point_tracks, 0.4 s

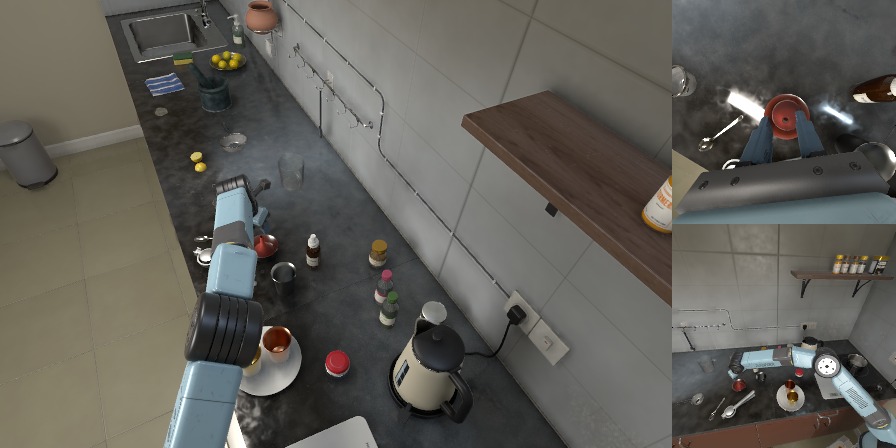R -231 9 1284, 12 39 91, 92 31 -25, 34. Camera 1100, 3 -67 -74
0: (246.7, 209.2, 1.175)
1: (251.1, 223.1, 1.291)
2: (266.7, 228.7, 1.278)

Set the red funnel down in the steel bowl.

0: (243.3, 191.0, 1.123)
1: (239.7, 204.2, 1.246)
2: (273.2, 215.8, 1.218)
